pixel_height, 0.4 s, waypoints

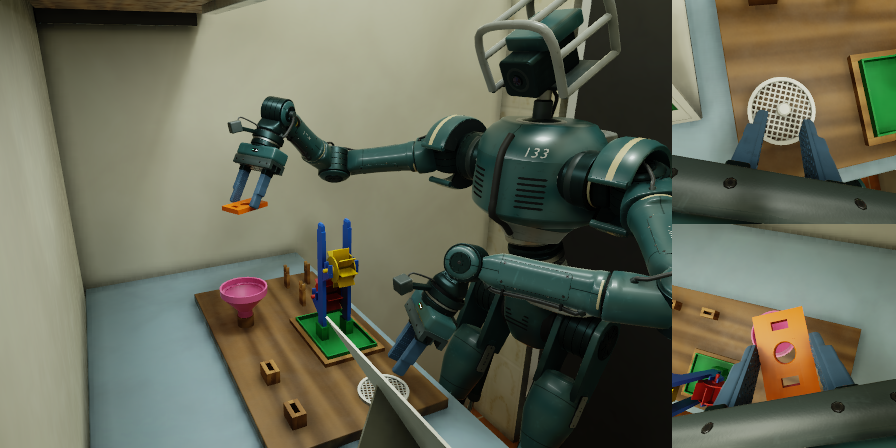R -195 300 1040, -33 85 -41, -79 0 62, 51. L 107 502 746, -51 86 -3, -7 -1 100, 34. Base. Camera 588, 0 32 95, 100 0 0

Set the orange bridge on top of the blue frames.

R301200306500535498490 L397359086 B500500500
